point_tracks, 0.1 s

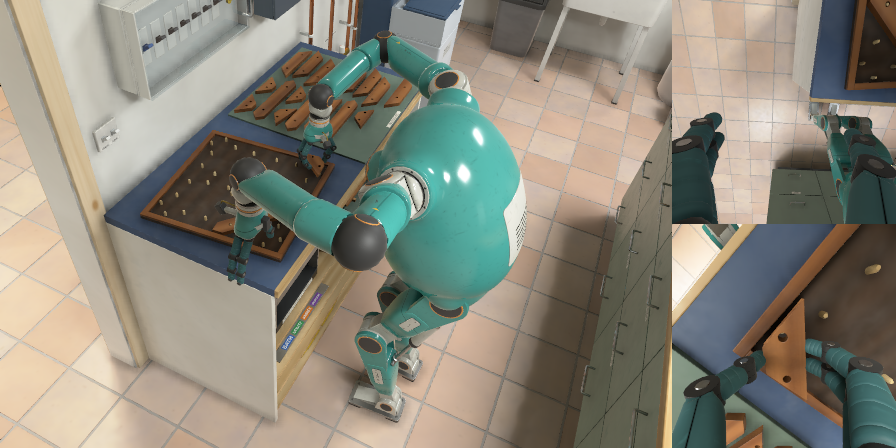R -61 -198 1804, -8 70 71, -90 25 -35, 38, tips 0 -27 145, 12 28 147, -12 29 147. L -185 68 1296, -6 69 72, 43 -63 65, 126, tips 0 75 145, 12 -74 147, -12 -74 147. Base. Camera 1209, 6 -70 -71
0: (317.5, 128.6, 1.719)
1: (323.9, 157.8, 1.815)
2: (306.8, 161.9, 1.794)
3: (0.000, -0.027, 0.145)
4: (0.012, 0.028, 0.147)
5: (-0.012, 0.029, 0.147)
10: (250.2, 215.7, 1.210)
11: (268.9, 232.2, 1.343)
12: (235.1, 275.7, 1.249)
13: (0.000, 0.075, 0.145)
14: (0.012, -0.074, 0.147)
15: (-0.012, -0.074, 0.147)
base: (0.000, 0.000, 0.000)

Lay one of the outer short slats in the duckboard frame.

0: (318.2, 130.0, 1.724)
1: (322.2, 159.7, 1.817)
2: (309.4, 162.4, 1.802)
3: (0.000, -0.008, 0.138)
4: (0.012, 0.011, 0.142)
5: (-0.012, 0.013, 0.143)
10: (250.2, 215.7, 1.210)
11: (268.9, 232.2, 1.343)
12: (235.1, 275.6, 1.249)
